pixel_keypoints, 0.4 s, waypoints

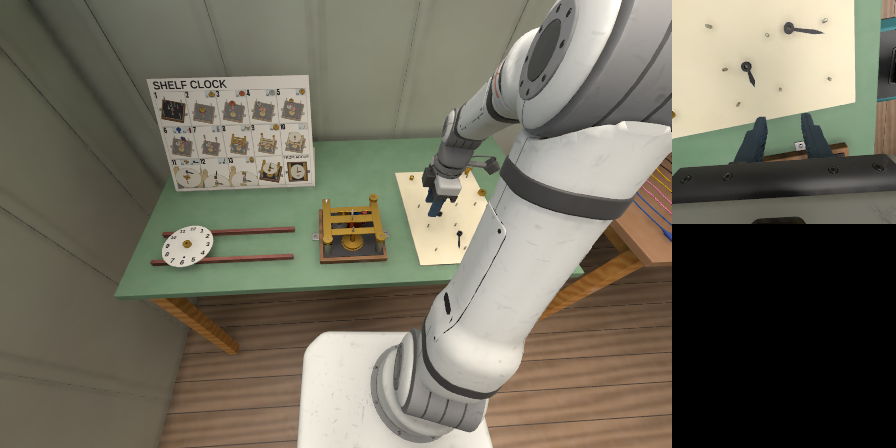R 249 -48 699, 0 61 79, -7 79 -61, 38. Camera 625, 0 -60 -80

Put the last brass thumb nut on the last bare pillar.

R648398604622439587636459595
